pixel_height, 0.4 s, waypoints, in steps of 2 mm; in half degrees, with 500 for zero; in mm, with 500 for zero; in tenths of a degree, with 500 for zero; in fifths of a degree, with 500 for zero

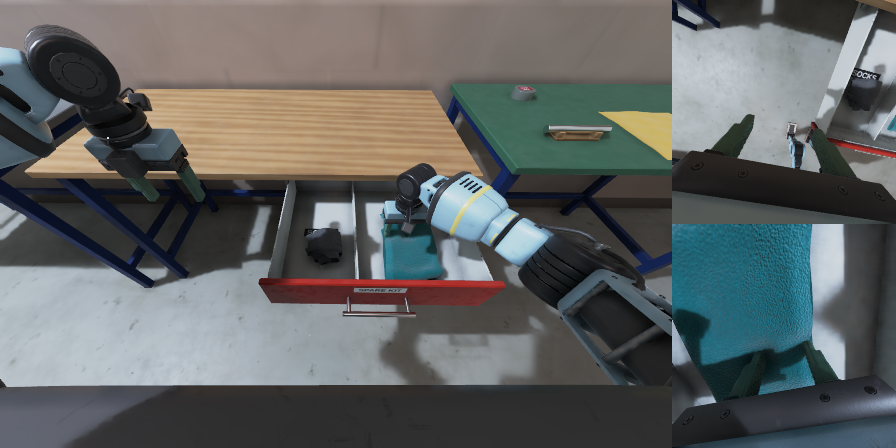R 190 563 412, -1 100 1, -100 -1 -1, 53. L -308 300 312, 0 100 1, 100 0 -1, 80. Base. Head 0 52. Camera 1255, 0 78 62, 100 0 0

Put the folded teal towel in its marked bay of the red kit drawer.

R395233342499500500487 L175193477500500500500 B500500500
